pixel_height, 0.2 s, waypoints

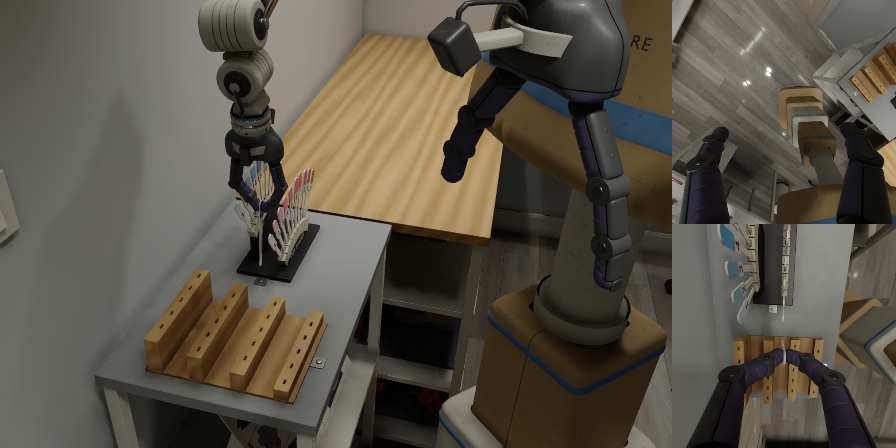R -113 563 923, 4 99 12, 96 -1 -26, 0, tips 0 -6 145, 0 7 146. L 131 233 379, 0 100 0, -50 0 87, 126, tips 0 75 146, 0 -74 147. Base. Camera 770, 1 54 84, 100 -2 0

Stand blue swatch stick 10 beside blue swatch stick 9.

R268167220481500504501t500514493i500479488 L522209536500500500500 B500500501
